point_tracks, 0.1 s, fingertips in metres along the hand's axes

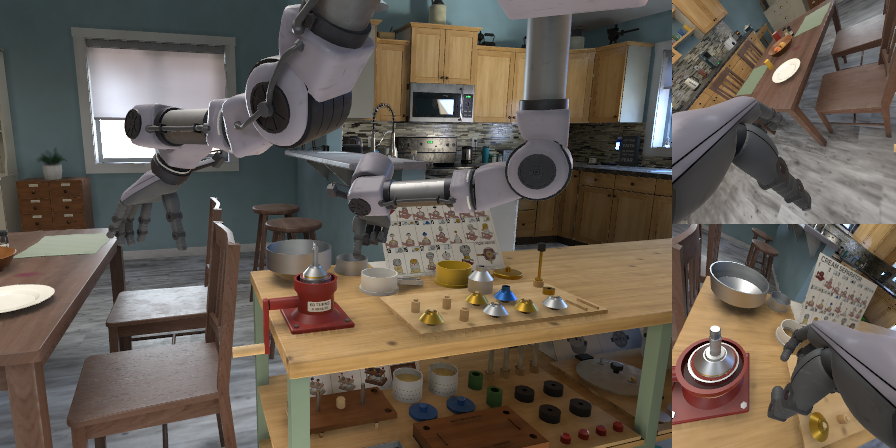R 53 70 1075, -16 97 20, 23 -16 96, 23, tips 16 20 113, 23 72 115, 5 44 71, -11 40 63, -27 37 58. L -327 31 857, 0 98 19, 89 9 -45, 96, tips 15 12 123, 26 -105 124, 5 -106 125, -16 -106 122, -40 -102 103. Base. Camera 1241, 0 -98 -19
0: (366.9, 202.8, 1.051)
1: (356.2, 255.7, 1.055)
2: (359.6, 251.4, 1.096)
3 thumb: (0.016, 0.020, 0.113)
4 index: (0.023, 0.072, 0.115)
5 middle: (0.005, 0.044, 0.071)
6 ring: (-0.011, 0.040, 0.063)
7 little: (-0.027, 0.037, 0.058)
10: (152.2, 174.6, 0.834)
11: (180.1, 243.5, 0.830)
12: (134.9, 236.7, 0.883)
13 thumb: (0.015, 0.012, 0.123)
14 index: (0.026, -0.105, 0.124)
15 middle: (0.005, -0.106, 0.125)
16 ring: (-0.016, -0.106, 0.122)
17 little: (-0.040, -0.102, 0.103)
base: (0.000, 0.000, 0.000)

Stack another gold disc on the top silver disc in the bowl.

0: (389.8, 216.9, 1.047)
1: (380.0, 270.9, 1.045)
2: (383.1, 264.9, 1.096)
3 thumb: (0.016, 0.011, 0.113)
4 index: (0.024, 0.081, 0.114)
5 middle: (0.005, 0.044, 0.074)
6 ring: (-0.011, 0.040, 0.066)
7 little: (-0.027, 0.037, 0.059)
10: (152.2, 174.6, 0.834)
11: (180.0, 243.5, 0.831)
12: (134.8, 236.7, 0.883)
